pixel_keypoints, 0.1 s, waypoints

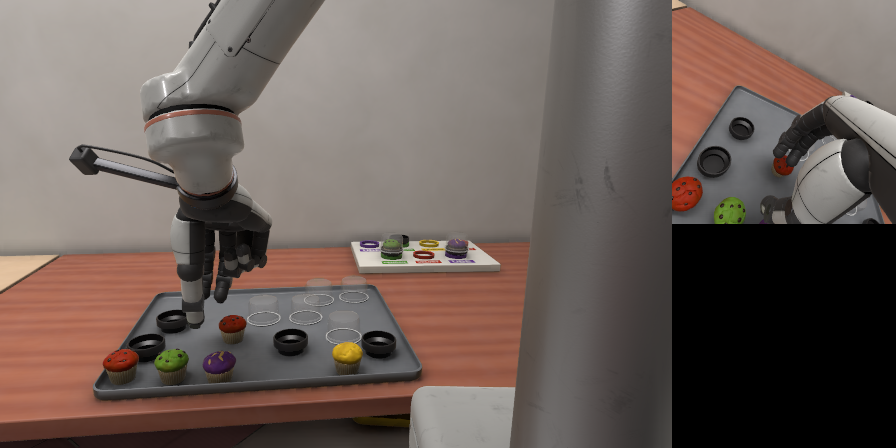R -181 105 636, -12 95 30, 3 -29 96, 53, tips 21 29 176, 34 104 178, 9 104 178, -14 57 94, -30 55 84. Base. Camera 1143, 0 -97 -22

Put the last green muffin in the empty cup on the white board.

R343511451333661447352622453t500500500i500499500l500500500 B500500500
